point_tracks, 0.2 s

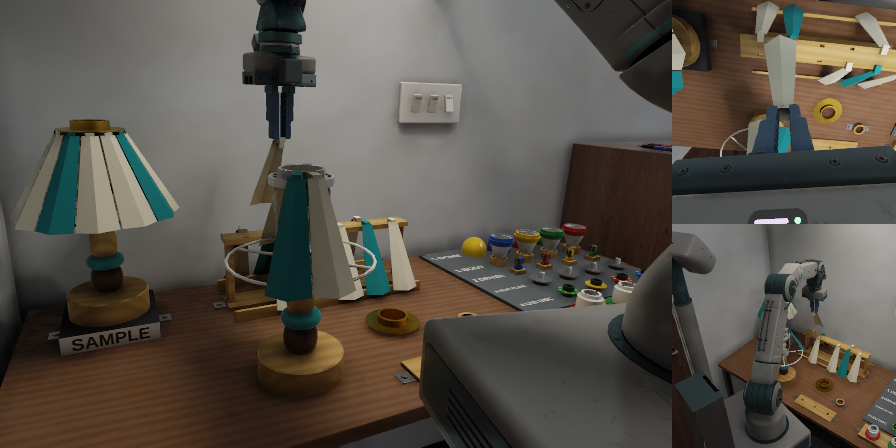R -94 -154 774, -4 96 27, 81 -13 57, 11. Base. Camera 1157, 2 -96 -26
0: (279.0, 54.2, 0.741)
1: (270.5, 130.7, 0.765)
2: (286.9, 130.4, 0.782)
base: (0.000, 0.000, 0.000)

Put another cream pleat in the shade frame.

0: (273.0, 41.2, 0.683)
1: (265.3, 124.4, 0.707)
2: (280.5, 124.0, 0.725)
